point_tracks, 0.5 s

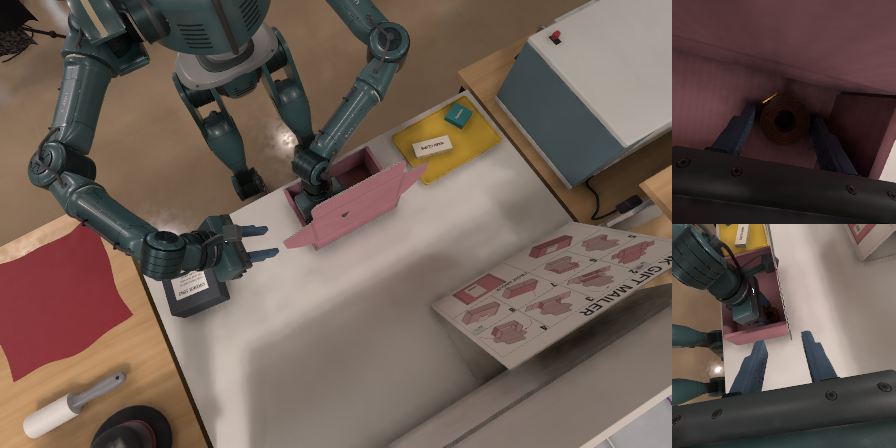R -137 35 776, 64 -7 77, 47 83 -32, 40. L -20 -10 998, 15 52 84, -87 48 -14, 65. Base. Camera 1826, -4 -31 -95
0: (211.5, 248.0, 0.684)
1: (258.9, 228.1, 0.785)
2: (271.6, 253.9, 0.766)
10: (318.1, 191.2, 0.897)
11: (312.4, 227.0, 0.992)
12: (341.5, 211.1, 1.003)
base: (0.000, 0.000, 0.000)

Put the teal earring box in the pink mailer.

0: (211.6, 248.2, 0.684)
1: (259.0, 228.2, 0.785)
2: (271.7, 254.0, 0.766)
10: (324.0, 169.7, 0.819)
11: (317.9, 210.9, 0.915)
12: (348.9, 193.1, 0.927)
